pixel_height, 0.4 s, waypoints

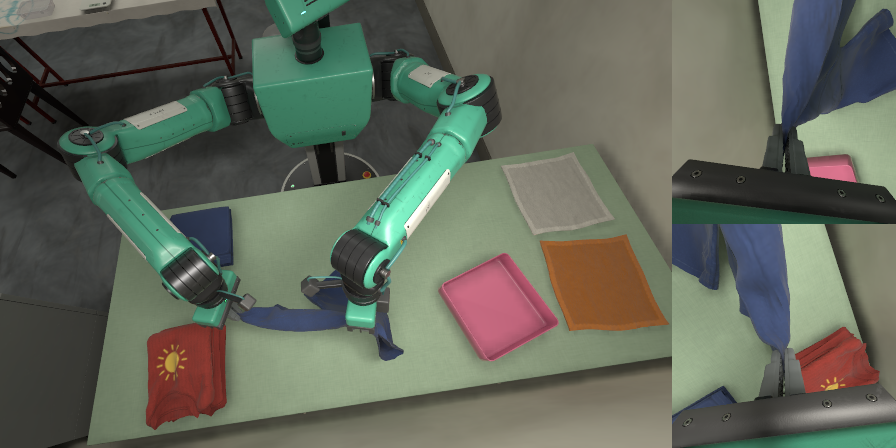R -280 706 90, 4 98 -20, -14 -19 -97, 3. L 19 632 62, 5 93 -36, 16 35 92, 4. Base. Camera 947, -6 91 40, 100 6 0

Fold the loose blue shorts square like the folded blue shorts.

R226294289490516496497 L352318382489515491502 B500500500
